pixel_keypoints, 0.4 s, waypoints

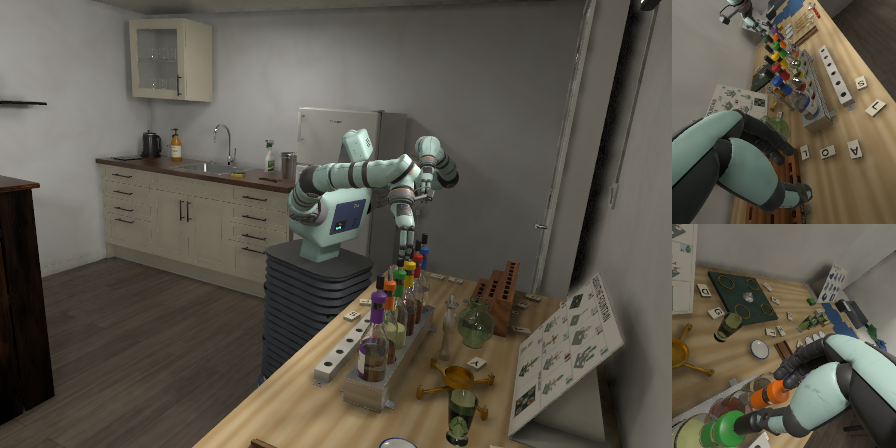R 161 68 1038, -5 96 26, -6 25 -97, 33, tips 13 16 104, 18 61 105, 4 62 105. L 311 -93 1573, -7 97 25, 3 -25 97, 32, tips 13 -17 105, 18 -62 105, 3 -62 106. Base. Camera 1448, 6 -97 -25

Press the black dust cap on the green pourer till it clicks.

R571478501565547497567556504t499500500i500500501m500500500 L589410501t500500500m500500500 B500500500
